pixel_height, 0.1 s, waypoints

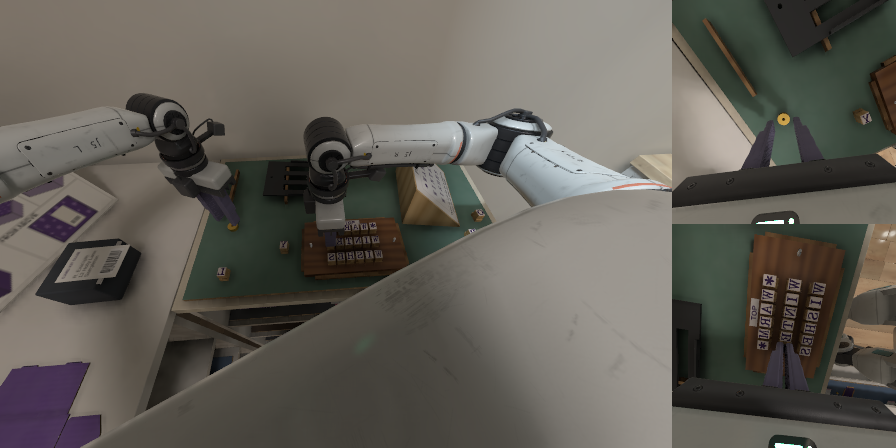R -13 458 274, 0 100 0, 7 0 -100, 5. L -274 450 334, 0 100 0, 95 0 -31, 35. Base. Head -28 55. Camera 512, 0 82 57, 100 0 0

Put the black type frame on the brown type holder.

R329237059500500500503 L226216061501501500500 B500500500 E501500
